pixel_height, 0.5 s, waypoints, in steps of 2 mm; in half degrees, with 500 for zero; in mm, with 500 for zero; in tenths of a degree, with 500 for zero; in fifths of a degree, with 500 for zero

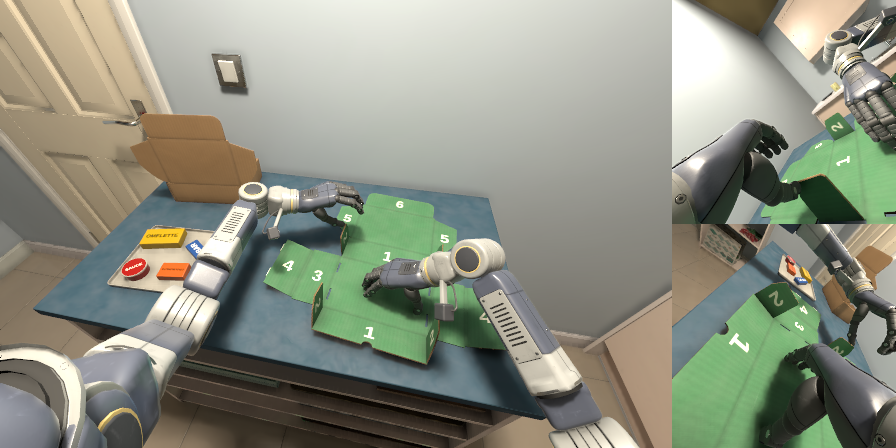R 127 591 343, -2 100 2, -91 -2 41, 96, tips 15 -11 122, 21 106 124, 4 111 125, -13 107 121, -28 104 103. L 35 504 533, 71 69 12, -69 72 -3, 50, tips 15 -14 125, 21 -79 126, 4 -79 125, -12 -80 122, -27 -82 109. Base. Head 12 45. Camera 1465, 0 71 71, 100 0 0

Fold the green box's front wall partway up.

R389303431499500501494t504503501i500500500m501484502r500500500l500501500 L348215480499501500500t499500500i500500500m500500501r500500500l500500500 B500500500
